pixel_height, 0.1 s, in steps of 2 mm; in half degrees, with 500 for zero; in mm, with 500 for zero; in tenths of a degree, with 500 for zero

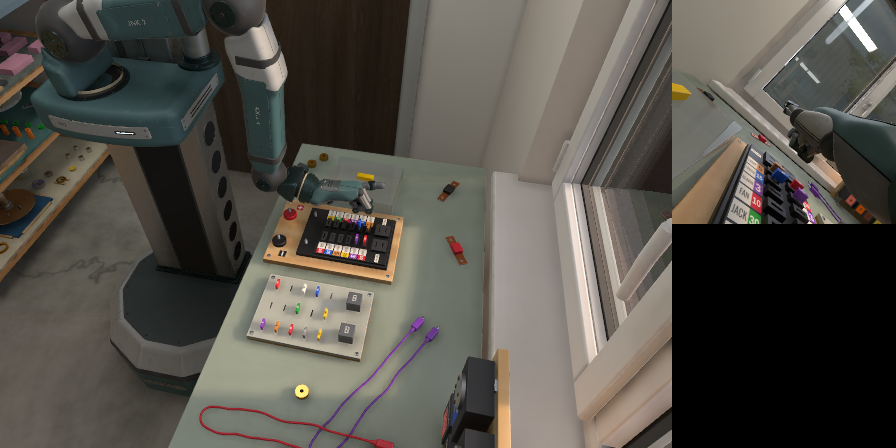R 68 773 737, 60 79 -16, 76 -62 -19, 0, tips 55 100 78, 23 49 60, 5 49 61. Base. Camera 1533, 0 73 68, 100 1 0

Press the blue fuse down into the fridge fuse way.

R368220375501500499500t500500500i500502496m500502494 B500500500
